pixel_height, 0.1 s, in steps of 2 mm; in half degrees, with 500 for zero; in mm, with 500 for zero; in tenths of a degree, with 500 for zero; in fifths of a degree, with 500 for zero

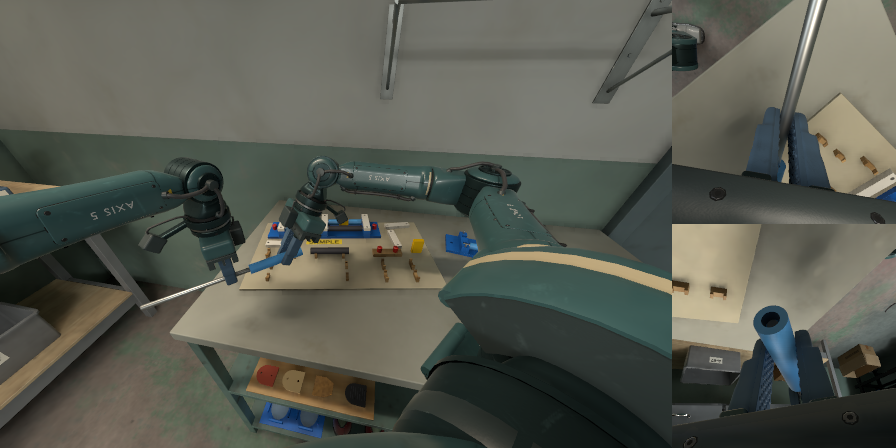R -116 348 380, -45 85 -27, 51 0 -86, 20. L -217 346 320, -1 100 0, -52 0 86, 9. Base. Head -40 34. Camera 1287, 0 56 83, 100 0 0

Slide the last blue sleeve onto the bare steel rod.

R276258469499501500481 L229274471500500500491 B500500500 E500500
